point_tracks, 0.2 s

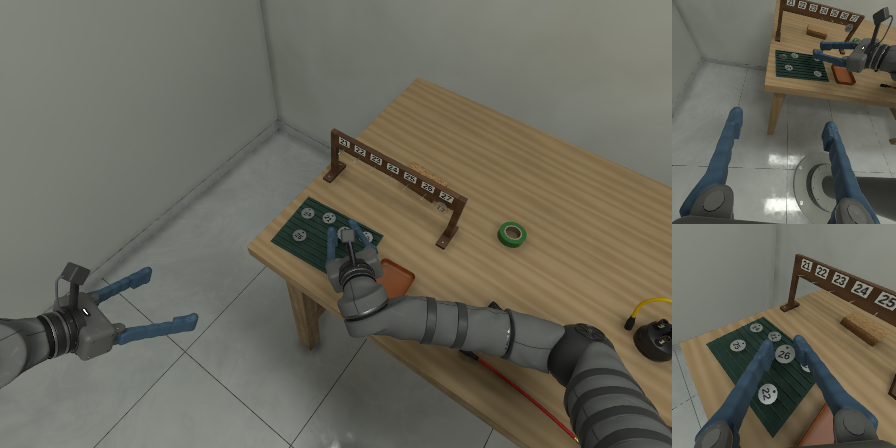R 16 17 889, -14 -51 85, 93 -37 -7, 31. L -301 132 721, 54 -13 83, 75 52 -40, 124. Camera 829, 0 -56 -83
0: (352.0, 263.2, 0.787)
1: (331.7, 234.9, 0.891)
2: (353.3, 226.4, 0.887)
10: (95.9, 319.6, 0.621)
11: (190.2, 322.6, 0.692)
12: (142.7, 274.2, 0.750)

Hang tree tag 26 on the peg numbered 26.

0: (375.4, 266.4, 0.784)
1: (355.7, 232.0, 0.883)
2: (373.9, 220.1, 0.867)
10: (95.9, 319.7, 0.621)
11: (190.1, 322.7, 0.692)
12: (142.6, 274.3, 0.750)
